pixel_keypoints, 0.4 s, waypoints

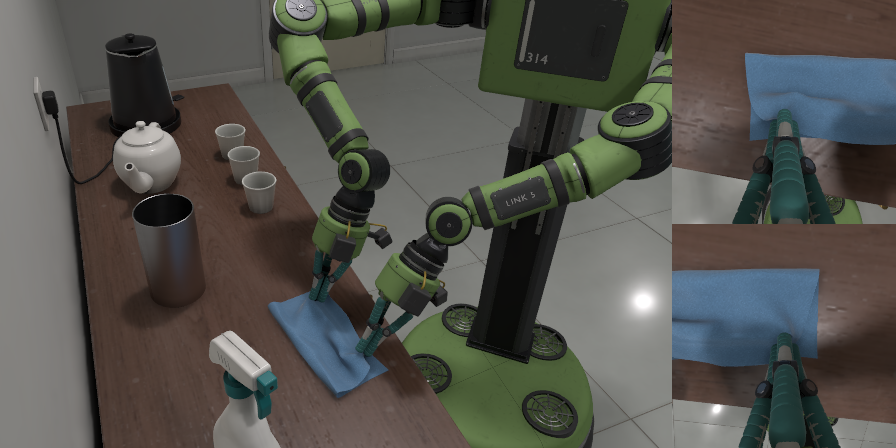R -30 116 1024, -32 87 37, -85 -44 29, 4. L 45 186 927, -51 83 22, -80 -55 25, 3. Camera 719, 1 -81 -58

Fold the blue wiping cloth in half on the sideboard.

R506524506491620505475606507 L568593513518677514536698511
